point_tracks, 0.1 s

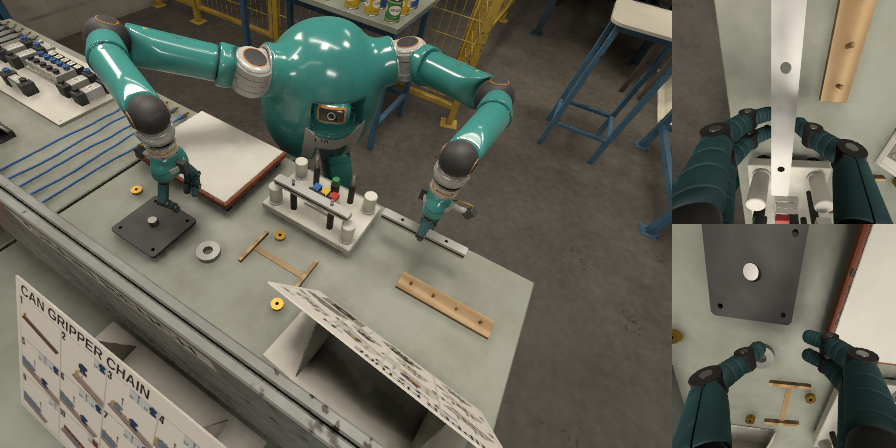R -366 -62 828, -8 60 79, 35 -73 59, 40, tips 0 -29 146, 12 28 147, -12 28 147. L 215 19 849, -9 61 78, -51 65 -56, 18, tips 0 17 145, 12 -18 146, -12 -18 146. Base. Camera 765, 8 -61 -79
0: (166.7, 159.7, 0.733)
1: (174.2, 206.1, 0.810)
2: (189.5, 188.8, 0.846)
3: (0.000, -0.029, 0.146)
4: (0.012, 0.028, 0.147)
5: (-0.012, 0.028, 0.147)
10: (438.1, 197.7, 0.755)
11: (419.6, 235.7, 0.839)
12: (425.3, 225.5, 0.860)
13: (0.000, 0.017, 0.145)
14: (0.012, -0.018, 0.146)
15: (-0.012, -0.018, 0.146)
base: (0.000, 0.000, 0.000)

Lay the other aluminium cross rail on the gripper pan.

0: (144.1, 164.7, 0.738)
1: (153.7, 210.6, 0.814)
2: (169.1, 193.1, 0.850)
10: (423.2, 182.0, 0.725)
11: (406.7, 221.0, 0.813)
12: (410.6, 214.6, 0.826)
13: (0.000, -0.007, 0.133)
14: (0.012, 0.001, 0.139)
15: (-0.012, 0.002, 0.138)
